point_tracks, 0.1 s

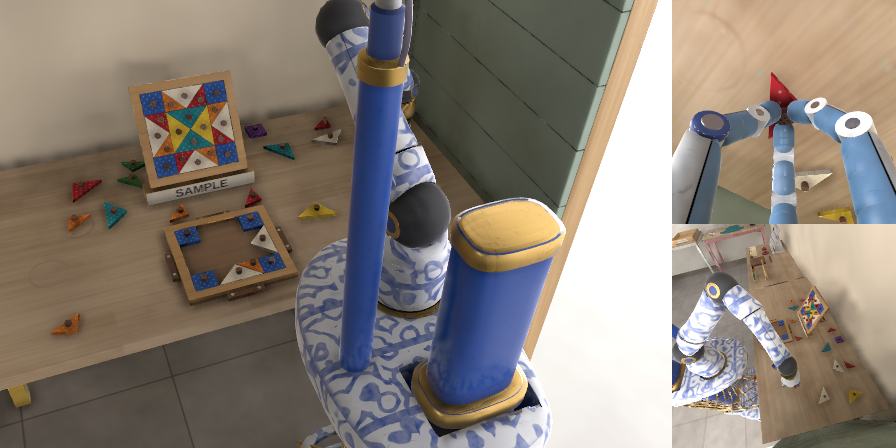R 126 -104 1679, -5 74 67, -60 -55 58, 8, tips 0 -11 146, 10 6 146, -11 6 146. Base. Camera 1107, 4 -74 -67
0: (394.5, 135.6, 1.599)
1: (393.1, 181.5, 1.671)
2: (385.3, 175.2, 1.687)
3: (0.000, -0.011, 0.146)
4: (0.010, 0.006, 0.146)
5: (-0.011, 0.006, 0.146)
base: (0.000, 0.000, 0.000)

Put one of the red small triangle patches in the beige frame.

0: (372.3, 143.3, 1.572)
1: (372.0, 188.4, 1.647)
2: (364.8, 184.9, 1.655)
3: (0.000, -0.002, 0.141)
4: (-0.002, -0.001, 0.139)
5: (0.001, -0.001, 0.139)
